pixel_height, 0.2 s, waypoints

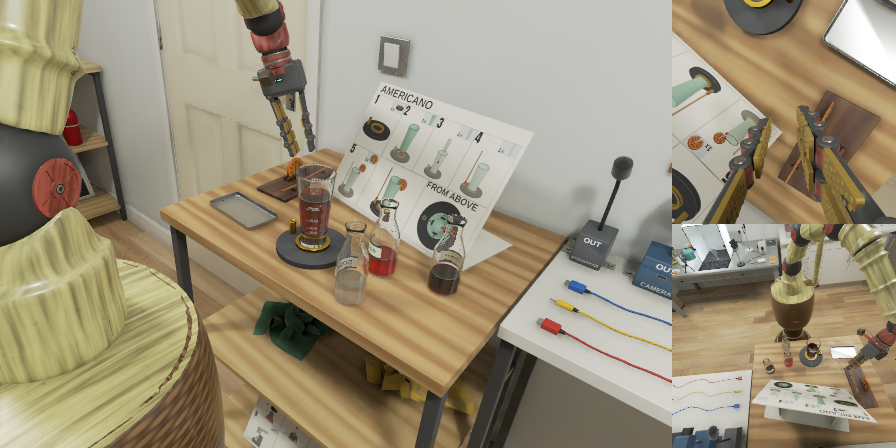R -57 388 1019, 30 95 -10, -93 31 18, 29. Base. Camera 535, 3 50 86, 100 -6 0

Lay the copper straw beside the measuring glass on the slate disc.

R300148126515525513500 B500500500
